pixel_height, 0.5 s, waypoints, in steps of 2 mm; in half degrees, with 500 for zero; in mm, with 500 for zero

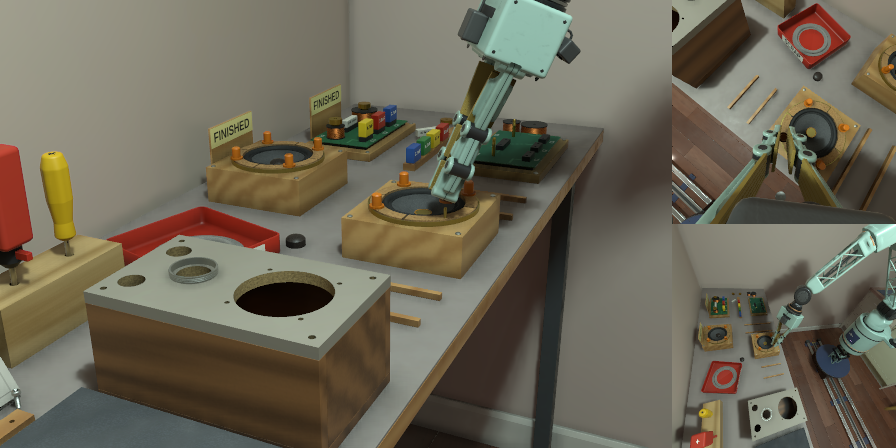R 136 348 1004, -38 92 -3, -6 1 100, 12. Camera 1316, -1 38 93, 100 2 0

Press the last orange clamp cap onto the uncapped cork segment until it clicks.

R446187479500500500497
